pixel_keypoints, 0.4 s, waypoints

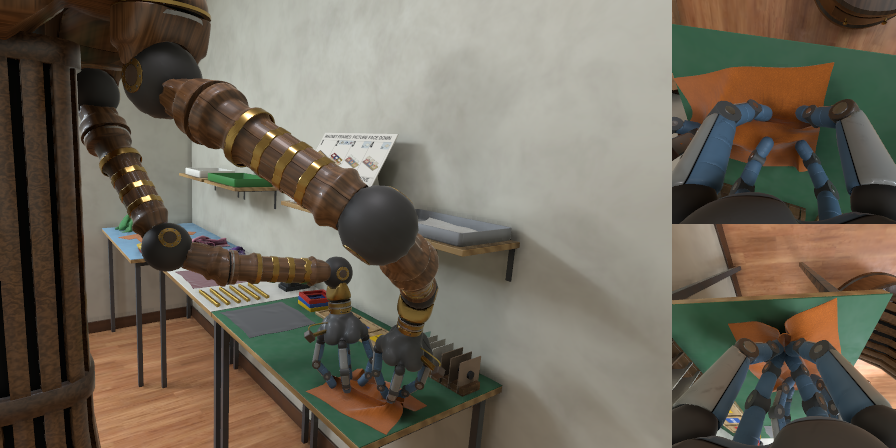R 137 405 1088, -16 93 34, -96 -23 17, 7, tips 0 -13 179, 13 3 179, 1 13 181, -8 -1 182. L 28 405 1178, 9 100 3, -100 9 4, 54, tips 0 37 179, 36 0 179, 0 -37 179, -43 -3 179. Base. Camera 627, 5 -98 -17

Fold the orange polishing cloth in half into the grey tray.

R566688500559751500551749499t500513493i483497489m500479487r521501487 L504665503497734502520732502t500493500i492500500m500508500r507504500 B500500500
